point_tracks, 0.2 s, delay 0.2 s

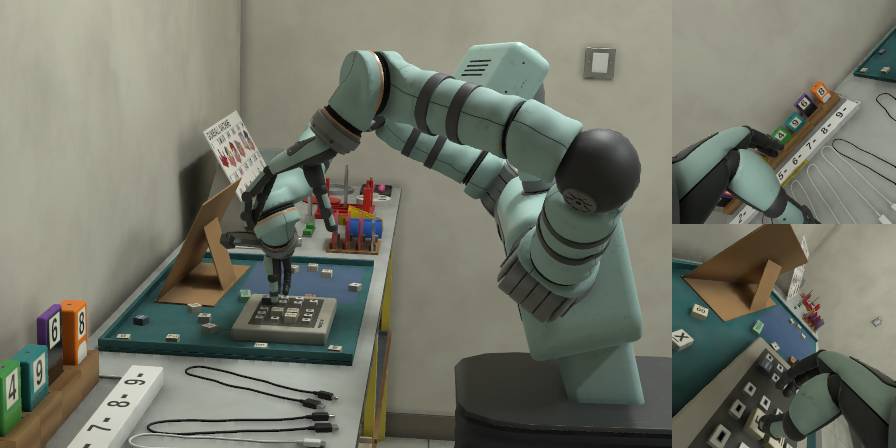R -101 120 1952, -1 95 31, 16 -30 94, 32, tips 13 16 105, 18 60 105, 4 61 105. L -56 -2 1387, -3 98 22, 100 4 -8, 81, tips 13 10 103, 18 -89 104, 3 -90 105. Base. Camera 616, 3 -98 -22
0: (276.7, 226.6, 1.915)
1: (273.8, 297.5, 1.927)
2: (280.1, 286.7, 1.976)
3: (0.013, 0.016, 0.105)
4: (0.018, 0.060, 0.105)
5: (0.004, 0.061, 0.105)
10: (291.7, 124.8, 1.361)
11: (330.4, 223.0, 1.383)
12: (249.7, 219.4, 1.391)
13: (0.013, 0.010, 0.103)
14: (0.018, -0.089, 0.104)
15: (0.003, -0.090, 0.105)
base: (0.000, 0.000, 0.000)

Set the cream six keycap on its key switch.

0: (269.2, 231.6, 1.865)
1: (260.2, 303.6, 1.878)
2: (280.9, 296.2, 1.915)
3: (0.013, 0.017, 0.105)
10: (292.6, 125.0, 1.359)
11: (331.2, 223.3, 1.382)
12: (250.5, 219.6, 1.390)
